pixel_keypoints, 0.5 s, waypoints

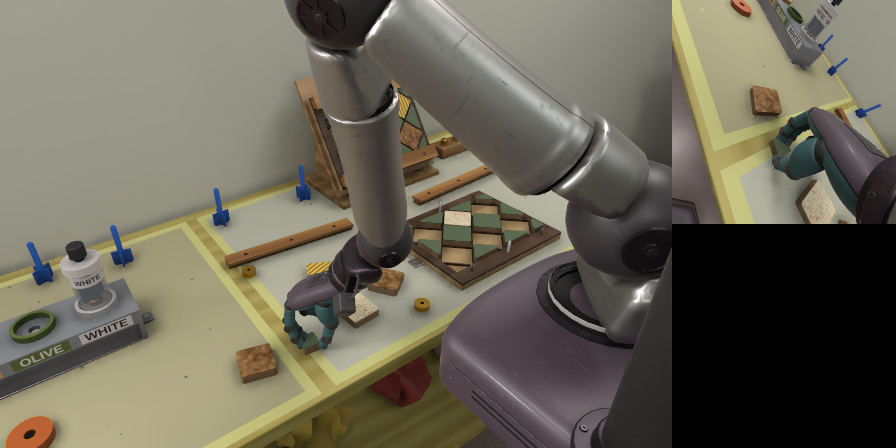R -38 187 817, 4 84 54, -95 -13 28, 18, tips 15 30 124, 24 64 125, 7 63 126, -10 40 63, -21 39 57. Base. Camera 610, -4 -84 -53

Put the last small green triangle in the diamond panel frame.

R486546491496639492484633491t501512497i499495499m500493498r500501494l500501495 B500500500
